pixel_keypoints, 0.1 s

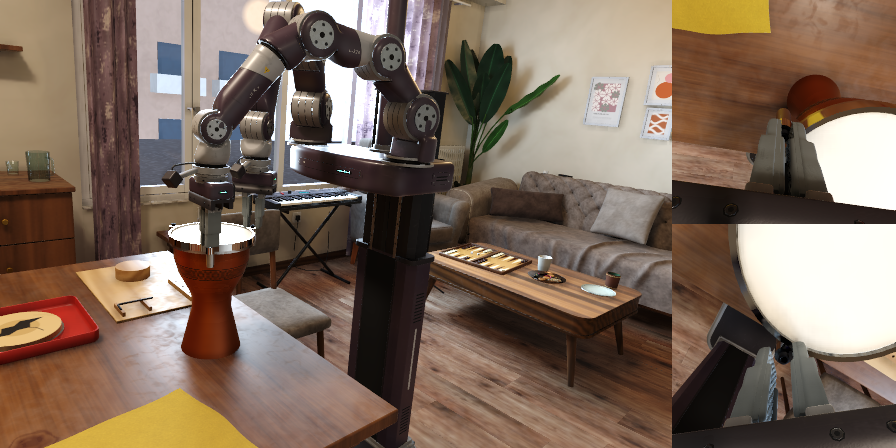R -197 -4 1129, -8 97 24, -99 -10 7, 18. L -254 32 962, -8 96 25, -66 -24 71, 8. Base. Camera 575, 8 -97 -24

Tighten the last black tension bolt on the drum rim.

R419421500424497500409495500 L375436500370519506379527495 B500500500
